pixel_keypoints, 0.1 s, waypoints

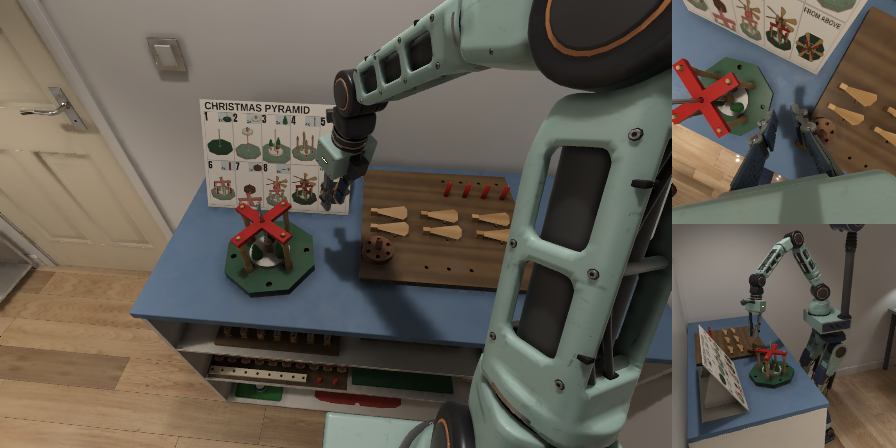R -6 -58 719, -16 51 85, 81 -43 41, 26. Base. Head 5 48. Camera 681, 0 -67 -74

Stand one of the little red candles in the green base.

R545397573525453569542445561 B500500500 E500500
